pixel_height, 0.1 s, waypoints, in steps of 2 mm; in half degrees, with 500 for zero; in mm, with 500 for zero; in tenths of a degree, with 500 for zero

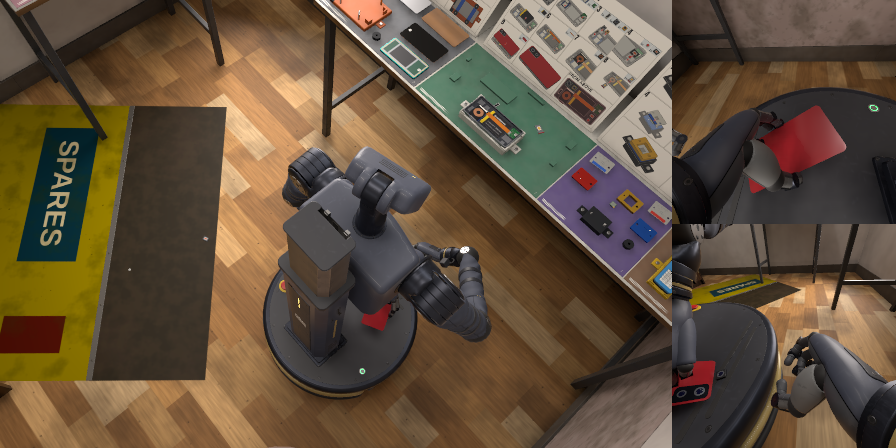R 325 1885 668, -56 77 -32, -54 -4 84, 13, tips 17 27 106, 18 66 108, 6 43 74, -10 40 65, -21 39 59. L 211 1874 506, -30 88 -38, -91 -15 38, 65, tips 16 -5 124, 24 -88 125, 6 -82 125, -10 -43 56, -22 -41 51. Base. Camera 2164, 3 92 40, 100 -4 0

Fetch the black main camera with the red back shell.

R408264140500500500501t500500500i499500500m500500499r500500500l501500499 L377305145500506500485t500490500i499506500m500500500r500500500l500500500 B500500500
